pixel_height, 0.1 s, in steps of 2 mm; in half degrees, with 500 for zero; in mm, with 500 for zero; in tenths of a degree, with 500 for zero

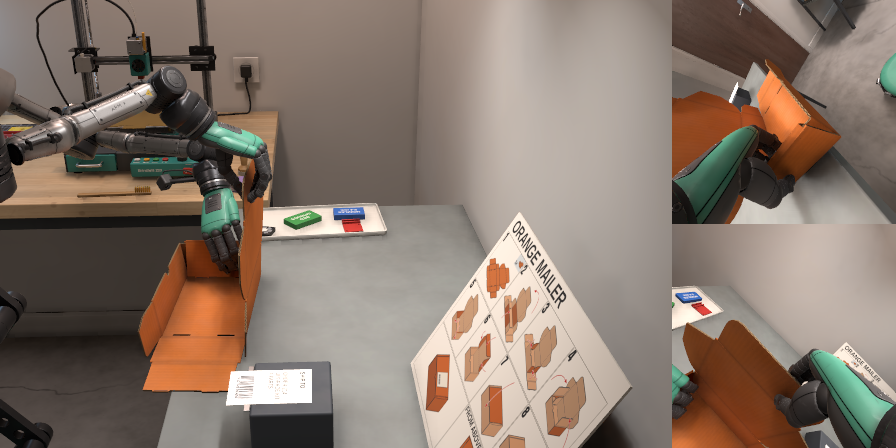R -147 475 1174, 11 99 -1, 97 -11 21, 0, tips 15 39 122, 19 52 124, 4 49 123, -12 47 119, -27 61 108. L -207 676 1317, 35 94 0, 5 -2 100, 19, tips 15 -34 122, 22 -68 125, 4 -67 124, -12 -63 122, -28 -65 109. Base. Camera 1571, 0 41 91, 100 1 0

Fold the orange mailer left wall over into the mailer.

R250195545500500501500t500526488i500483491m501487492r501498499l500501500 L232265440502499502485t504474488i499520494m500507498r500504499l500500500 B500500500
